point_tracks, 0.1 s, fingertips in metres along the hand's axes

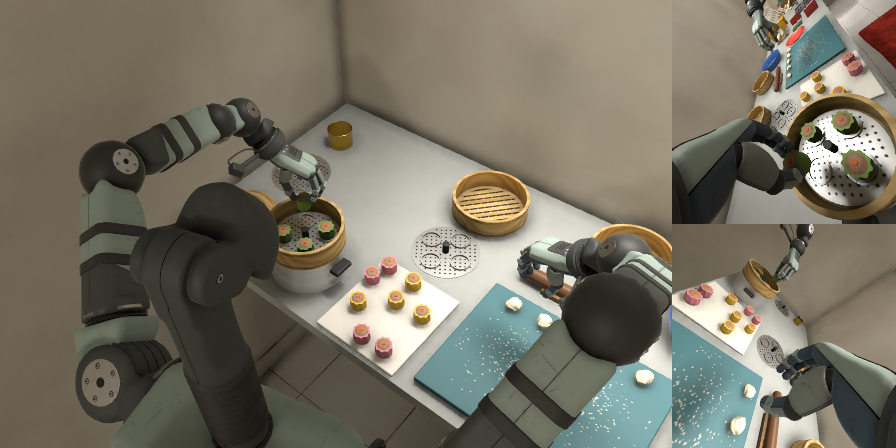R 332 96 1077, 0 61 79, -54 -67 51, 34, tips 13 16 105, 18 63 105, 4 63 105, -11 62 102. L -64 -54 1272, 7 70 71, -99 -5 15, 23, tips 13 -21 104, 19 -56 105, 5 -57 105, -8 -35 50. Base. Camera 1022, -7 -69 -72
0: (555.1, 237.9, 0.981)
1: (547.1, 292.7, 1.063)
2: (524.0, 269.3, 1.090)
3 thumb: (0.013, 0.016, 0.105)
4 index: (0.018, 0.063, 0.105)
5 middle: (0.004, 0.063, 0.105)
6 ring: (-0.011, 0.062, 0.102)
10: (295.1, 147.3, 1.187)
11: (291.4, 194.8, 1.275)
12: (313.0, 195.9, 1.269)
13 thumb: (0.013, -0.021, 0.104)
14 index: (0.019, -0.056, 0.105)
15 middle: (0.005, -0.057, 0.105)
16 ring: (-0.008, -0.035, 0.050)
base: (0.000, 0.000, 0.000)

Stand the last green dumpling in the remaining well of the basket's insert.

0: (555.4, 238.2, 0.981)
1: (547.2, 292.8, 1.062)
2: (524.3, 269.6, 1.090)
4 index: (0.017, 0.062, 0.105)
5 middle: (0.004, 0.062, 0.105)
6 ring: (-0.011, 0.063, 0.102)
10: (294.3, 148.2, 1.190)
11: (294.1, 195.5, 1.278)
12: (308.3, 196.2, 1.274)
13 thumb: (0.014, -0.025, 0.103)
14 index: (0.020, -0.053, 0.105)
15 middle: (0.005, -0.055, 0.104)
16 ring: (-0.008, -0.036, 0.049)
